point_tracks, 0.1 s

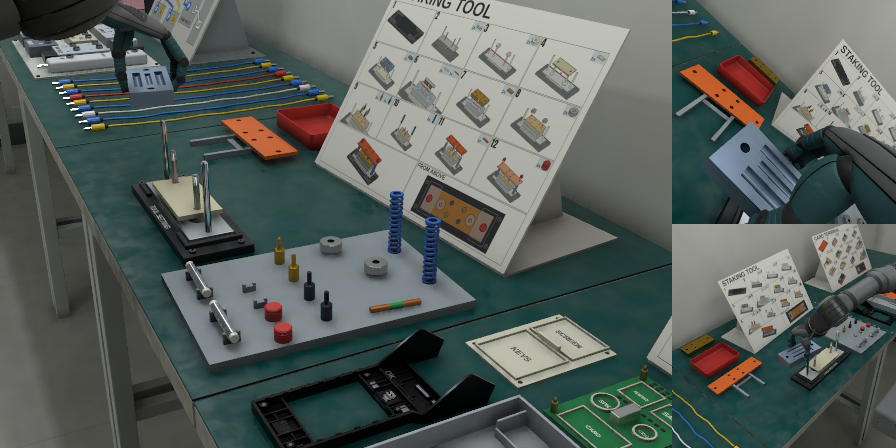R -254 -192 1077, -1 90 43, 96 -11 25, 50, tips 13 8 105, 18 70 105, 3 71 105. Base. Camera 434, 1 -91 -42
0: (139.6, -9.0, 1.025)
1: (122.0, 83.5, 1.068)
2: (174.6, 79.9, 1.086)
3: (0.013, 0.008, 0.105)
4: (0.018, 0.070, 0.105)
5: (0.003, 0.071, 0.105)
base: (0.000, 0.000, 0.000)

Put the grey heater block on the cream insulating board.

0: (154.7, -2.1, 0.968)
1: (141.6, 95.7, 1.010)
2: (184.7, 91.5, 1.028)
3: (0.015, 0.034, 0.100)
4: (0.017, 0.052, 0.103)
5: (0.003, 0.060, 0.103)
